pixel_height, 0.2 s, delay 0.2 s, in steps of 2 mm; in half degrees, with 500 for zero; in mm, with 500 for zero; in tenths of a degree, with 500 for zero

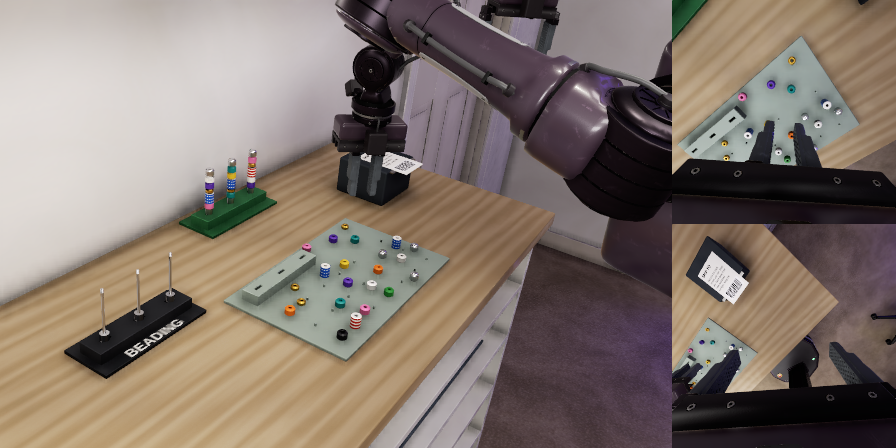R 348 300 1259, 0 100 0, 97 0 24, 110. L 97 498 1067, 0 100 0, 97 0 25, 23. Base. Camera 1509, 5 47 88, 99 -11 0

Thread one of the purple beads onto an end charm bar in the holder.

R509055604 L339209477500478500500 B500500500
